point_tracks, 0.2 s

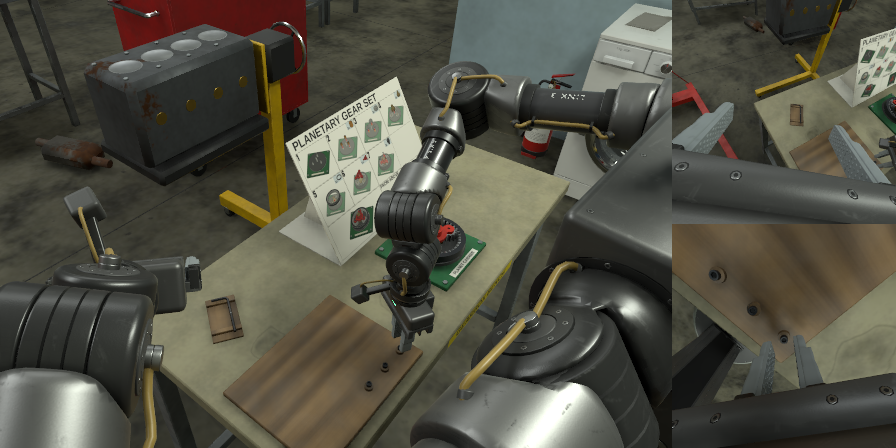R 121 211 953, -1 77 64, -35 -61 72, 23. L -226 55 584, -25 -7 97, 97 -8 24, 110. Base. Camera 821, 1 -77 -64
0: (407.1, 293.1, 0.876)
1: (405.9, 346.3, 0.938)
2: (395.6, 328.5, 0.968)
10: (119.1, 293.1, 0.468)
11: (194.6, 265.3, 0.600)
12: (72.5, 277.6, 0.568)
base: (0.000, 0.000, 0.000)

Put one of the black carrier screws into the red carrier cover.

0: (406.6, 298.3, 0.885)
1: (405.4, 350.6, 0.947)
2: (395.2, 332.8, 0.978)
10: (119.1, 293.1, 0.468)
11: (194.6, 265.3, 0.600)
12: (72.5, 277.5, 0.568)
